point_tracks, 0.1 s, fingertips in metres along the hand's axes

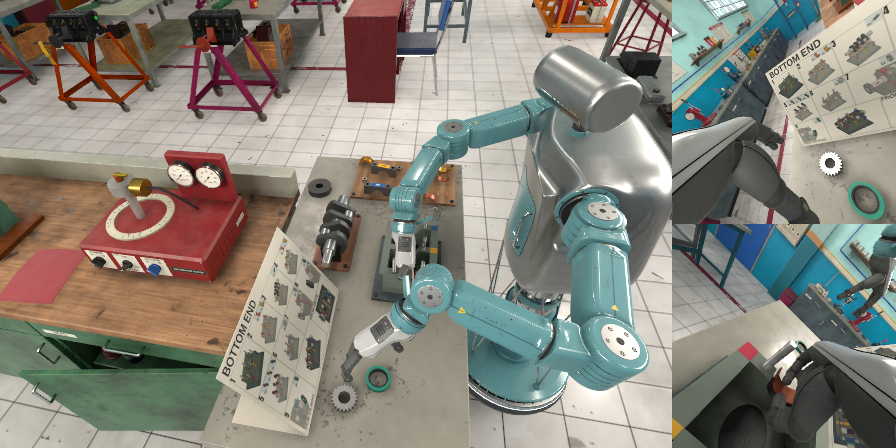R 193 149 1074, 7 72 69, -18 69 -70, 7, tips 18 31 107, 18 62 107, 6 45 63. L 75 272 775, 7 71 70, 91 -33 24, 96, tips 15 12 123, 21 -106 124, 4 -106 125. Base. Camera 938, -7 -71 -70
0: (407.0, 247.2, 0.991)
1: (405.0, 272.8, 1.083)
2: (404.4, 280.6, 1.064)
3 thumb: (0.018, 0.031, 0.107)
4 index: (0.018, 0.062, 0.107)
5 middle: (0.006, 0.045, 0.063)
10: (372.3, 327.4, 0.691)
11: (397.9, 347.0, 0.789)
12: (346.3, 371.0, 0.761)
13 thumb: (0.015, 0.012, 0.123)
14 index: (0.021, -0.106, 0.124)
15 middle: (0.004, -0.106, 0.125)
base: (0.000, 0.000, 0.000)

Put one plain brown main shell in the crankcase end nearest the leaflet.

0: (406.8, 250.4, 0.999)
1: (404.7, 276.5, 1.089)
2: (404.3, 282.2, 1.075)
3 thumb: (0.017, 0.036, 0.104)
4 index: (0.019, 0.057, 0.105)
10: (372.2, 327.6, 0.691)
11: (397.8, 347.2, 0.789)
12: (346.2, 371.1, 0.761)
